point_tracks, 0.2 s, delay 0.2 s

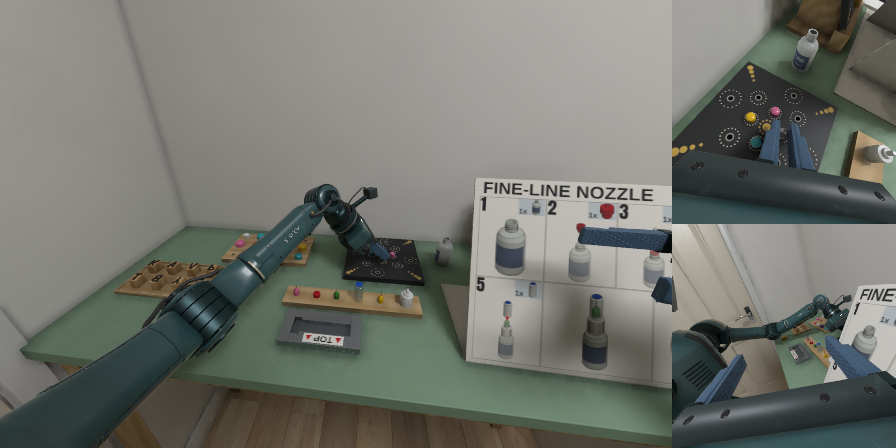R 296 35 259, -95 -8 31, 32 -33 89, 110. L 115 71 627, 69 58 44, 18 45 -87, 12. Base. Camera 1212, 0 -89 -46
0: (805.4, 274.4, 0.222)
1: (683.4, 294.3, 0.201)
2: (589.8, 233.9, 0.317)
10: (349.2, 223.7, 0.575)
11: (383.9, 255.4, 0.613)
12: (379.5, 248.2, 0.642)
base: (0.000, 0.000, 0.000)

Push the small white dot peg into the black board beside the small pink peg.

0: (805.6, 274.5, 0.222)
1: (683.5, 294.4, 0.201)
2: (589.9, 233.9, 0.317)
10: (349.2, 226.2, 0.577)
11: (382.9, 256.2, 0.621)
12: (380.1, 251.6, 0.638)
